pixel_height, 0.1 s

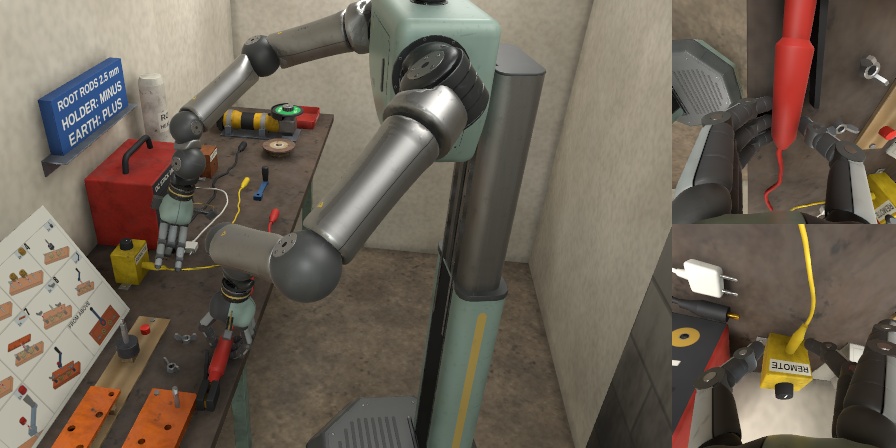R -393 822 1204, -32 95 -8, 26 0 -97, 46, tips 0 -33 145, 23 99 132, 0 31 146, -23 102 129. L -207 877 926, -20 98 7, -98 -21 5, 26, tips 0 24 145, 23 -20 146, 0 -20 146, -23 -18 146. Base. Camera 900, 2 53 85, 100 -3 0

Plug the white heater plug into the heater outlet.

R170241077500474499501t500499500i500504496m500500500r500500500 L225342024500500500485t500478492i500514494m500516494r500511496 B500500500
